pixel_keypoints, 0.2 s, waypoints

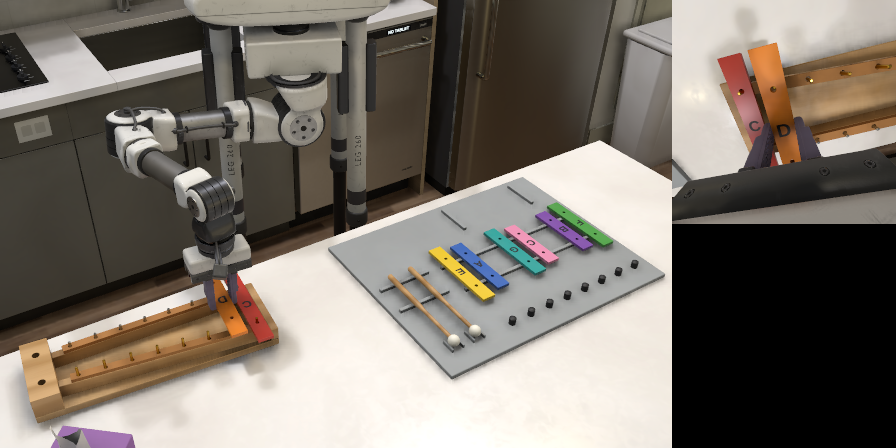R -211 139 1428, 0 81 59, -90 25 -35, 29. Base. Camera 1041, 0 -81 -59

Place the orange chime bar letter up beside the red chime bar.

R380535501397607500376616502 B500500500
